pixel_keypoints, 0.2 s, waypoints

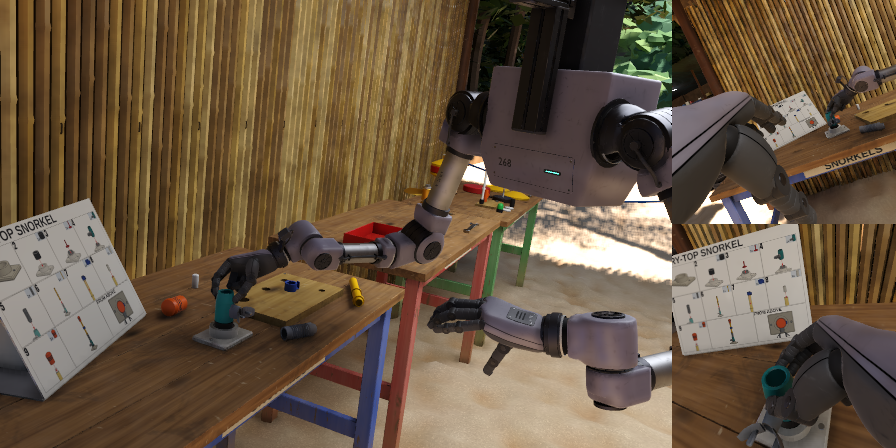R -242 157 1379, -35 77 -53, -92 -20 33, 32, tips 15 22 124, 22 69 125, 5 70 125, -12 43 56, -28 40 50. L 208 191 1007, -57 57 59, 68 73 -5, 96, tips 15 12 123, 26 -105 124, 5 -106 125, -16 -106 122, -40 -102 103. Base. Camera 587, 11 -97 -22

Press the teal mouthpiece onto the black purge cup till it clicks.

R414542502399610503384604500t503527491i499487496m500488496r500500500l500500500 L682619500 B500500500
